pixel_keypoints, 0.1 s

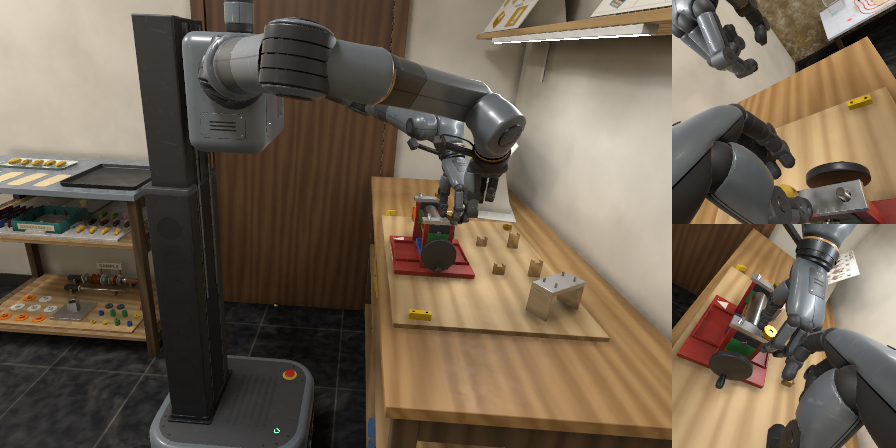R 275 -24 893, -3 93 38, 31 -35 88, 28, tips 18 16 108, 27 77 109, 6 44 75, -13 40 66. L 276 -20 1047, -5 93 36, -32 -36 88, 32, tips 21 -20 124, 26 -69 125, 6 -68 124, -13 -40 66. Base. Camera 1283, 4 -93 -37

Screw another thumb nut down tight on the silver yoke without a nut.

R642394502633485505634476498t500501500i500499501m500500500r500500500 L630413506617480502627490508t496496499i500500500m500498501r500500499 B500500500
